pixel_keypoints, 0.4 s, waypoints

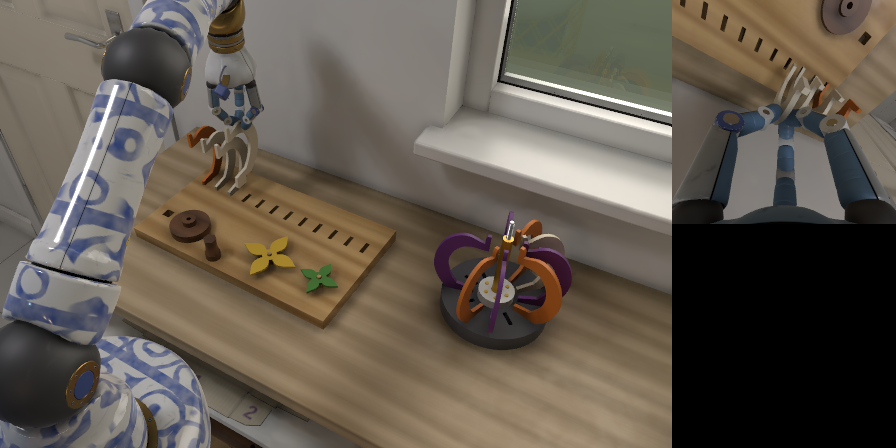R -175 -188 1130, 3 72 69, -85 -34 40, 0, tips 0 -11 146, 3 6 143, -4 5 144. Base. Camera 816, -2 -73 -68

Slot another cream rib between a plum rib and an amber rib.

R394257500410348498397342502t500520487i485486486m518487484 B500451500
